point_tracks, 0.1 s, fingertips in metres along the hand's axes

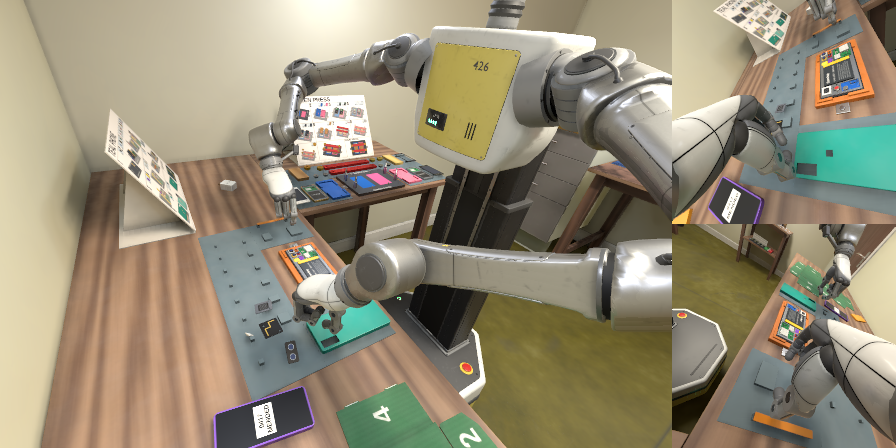R -139 -19 905, 2 83 56, 39 50 -77, 30, tips 15 20 123, 16 85 127, 7 47 80, -11 44 72. L -31 189 583, -8 84 54, 86 33 -39, 1, tips 18 -38 122, 19 -64 124, 7 -47 80, -11 -44 71. Base. Camera 528, 7 -84 -54
0: (283.2, 179.6, 0.838)
1: (285.7, 212.5, 0.924)
2: (290.4, 220.8, 0.886)
3 thumb: (0.015, 0.020, 0.123)
4 index: (0.016, 0.085, 0.127)
5 middle: (0.007, 0.047, 0.080)
6 ring: (-0.011, 0.044, 0.072)
10: (322.1, 275.3, 0.518)
11: (323.5, 325.0, 0.579)
12: (314.0, 320.0, 0.587)
13 thumb: (0.018, -0.038, 0.122)
14 index: (0.019, -0.064, 0.124)
15 middle: (0.007, -0.047, 0.080)
16 ring: (-0.011, -0.044, 0.071)
base: (0.000, 0.000, 0.000)

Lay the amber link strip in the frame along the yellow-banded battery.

0: (280.4, 173.7, 0.870)
1: (283.6, 206.8, 0.952)
2: (287.0, 212.9, 0.922)
3 thumb: (0.015, 0.026, 0.122)
4 index: (0.017, 0.076, 0.123)
10: (322.2, 275.4, 0.518)
11: (323.5, 325.0, 0.579)
12: (314.1, 320.0, 0.587)
13 thumb: (0.017, -0.038, 0.123)
14 index: (0.018, -0.063, 0.124)
